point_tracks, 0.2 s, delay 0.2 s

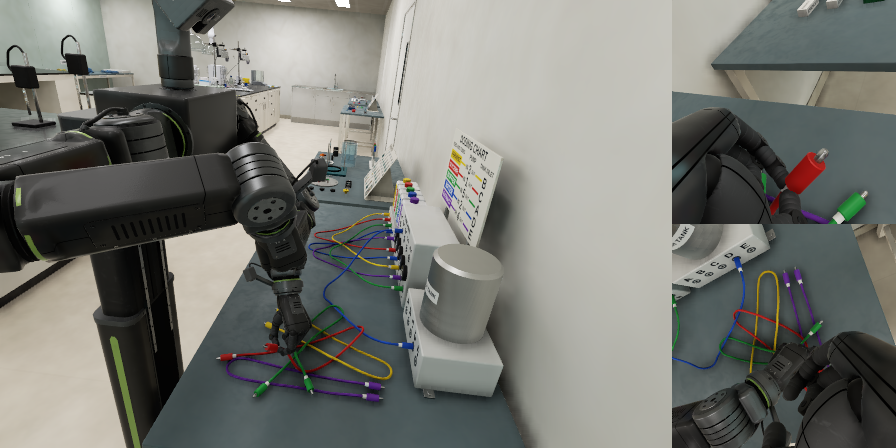R -79 24 566, -22 -11 97, 33 93 18, 11, tips 15 23 90, 14 56 92, 5 37 62, -8 34 55, -18 33 50. L -117 259 714, -37 90 22, -67 -42 62, 0, tips 15 -29 91, 16 -43 92, 6 -38 53, -9 -36 47, -18 -35 43. Base. Camera 628, 9 -91 -41
0: (293.6, 252.4, 0.450)
1: (282.3, 229.2, 0.563)
2: (289.1, 246.8, 0.569)
3: (0.015, 0.023, 0.090)
4: (0.014, 0.056, 0.092)
5: (0.005, 0.037, 0.062)
6: (-0.008, 0.034, 0.055)
7: (-0.018, 0.033, 0.050)
10: (298.0, 299.7, 0.688)
11: (274.9, 347.1, 0.720)
12: (280.5, 353.4, 0.708)
13: (0.015, -0.029, 0.091)
14: (0.016, -0.043, 0.092)
15: (0.006, -0.038, 0.053)
16: (-0.009, -0.036, 0.047)
17: (-0.018, -0.035, 0.043)
base: (0.000, 0.000, 0.000)

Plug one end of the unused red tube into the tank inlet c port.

0: (293.4, 252.5, 0.449)
1: (282.1, 229.2, 0.563)
2: (288.9, 247.0, 0.568)
3: (0.014, 0.022, 0.091)
5: (0.005, 0.037, 0.063)
6: (-0.008, 0.033, 0.055)
7: (-0.017, 0.033, 0.050)
10: (315.7, 292.6, 0.714)
11: (290.8, 340.0, 0.739)
12: (298.7, 345.1, 0.733)
13: (0.015, -0.036, 0.087)
14: (0.017, -0.036, 0.088)
16: (-0.009, -0.037, 0.046)
17: (-0.018, -0.034, 0.043)
